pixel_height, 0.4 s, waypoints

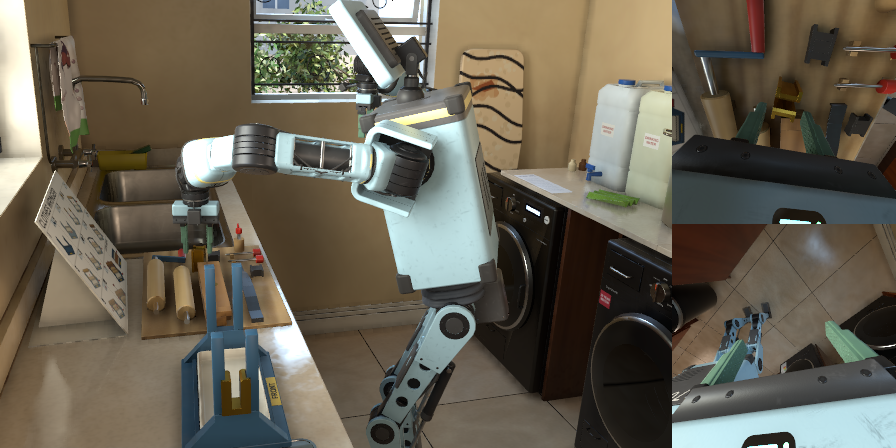R 106 372 2094, 0 100 0, 25 0 97, 110. L -339 592 1568, 0 100 -1, 100 0 7, 49. Base. Camera 666, 1 31 95, 100 -3 0

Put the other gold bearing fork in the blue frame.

R365130293500500500500 L197249069500499500451 B500500500
